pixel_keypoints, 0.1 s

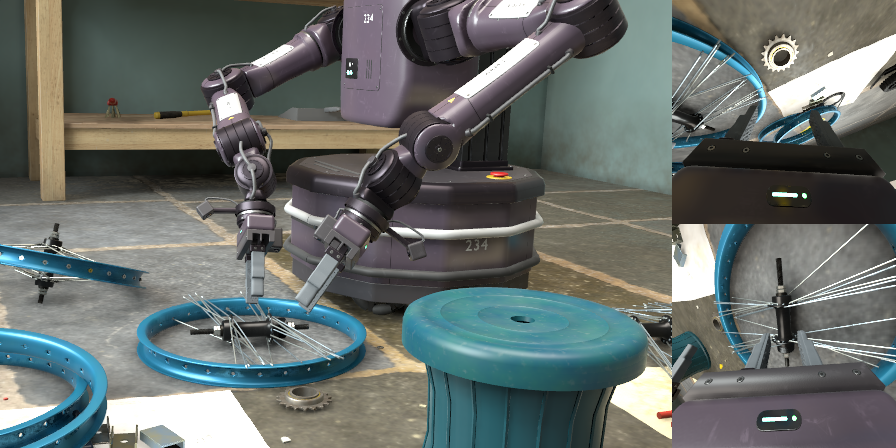R -135 115 1414, 2 94 -34, -26 33 91, 38. L -40 104 1175, -58 81 -14, -1 -18 -98, 75. Camera 456, 4 -98 -18

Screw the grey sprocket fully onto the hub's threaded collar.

R419500500 L527545497482651494467642493
